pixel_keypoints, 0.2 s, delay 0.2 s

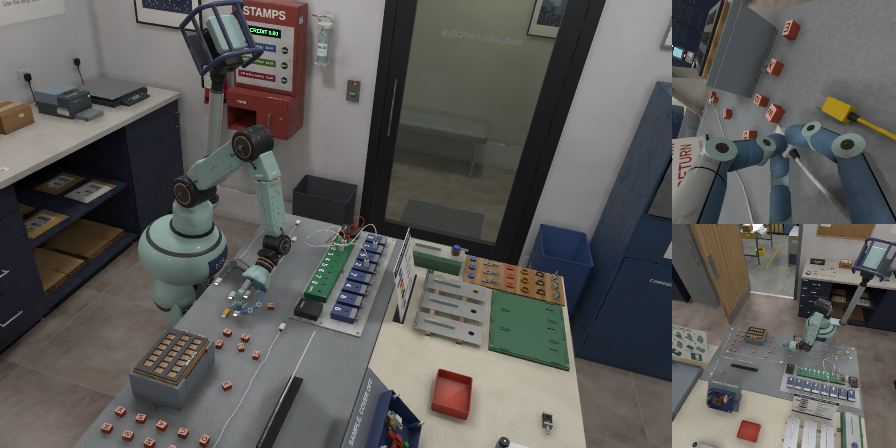R -306 270 1605, -42 81 -41, 16 51 84, 5, tips 0 -5 142, 13 2 144, -13 3 145. Base. Camera 2023, 8 -85 -53

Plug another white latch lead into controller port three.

R422571495401616492405622497t500513492i473489481m528489480 B500500500
